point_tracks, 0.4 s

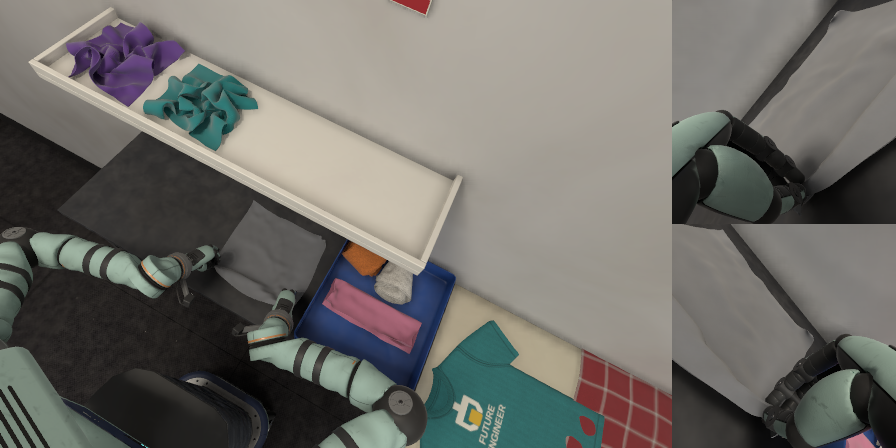R -130 209 929, -7 32 94, 34 -88 33, 0, tips 14 37 102, 17 48 104, 4 47 104. L -328 106 955, -3 34 94, -58 76 -30, 0, tips 13 -36 103, 17 -47 105, 3 -47 104. Base. Camera 1776, 12 -45 -89
0: (281.6, 297.9, 0.816)
1: (283.1, 307.5, 0.926)
2: (286.1, 300.1, 0.933)
3: (0.014, 0.037, 0.102)
4: (0.017, 0.048, 0.104)
5: (0.004, 0.047, 0.104)
10: (197.0, 250.5, 0.842)
11: (209.3, 265.7, 0.952)
12: (214.4, 259.8, 0.958)
13: (0.013, -0.036, 0.103)
14: (0.017, -0.047, 0.105)
15: (0.003, -0.047, 0.104)
base: (0.000, 0.000, 0.000)

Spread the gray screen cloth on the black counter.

0: (277.7, 304.7, 0.827)
1: (277.8, 318.7, 0.930)
2: (280.9, 311.2, 0.939)
3: (0.014, 0.044, 0.099)
4: (0.017, 0.041, 0.101)
5: (0.004, 0.045, 0.103)
10: (196.1, 258.3, 0.853)
11: (204.3, 276.5, 0.956)
12: (209.7, 270.7, 0.964)
13: (0.014, -0.047, 0.098)
14: (0.017, -0.037, 0.101)
15: (0.004, -0.045, 0.103)
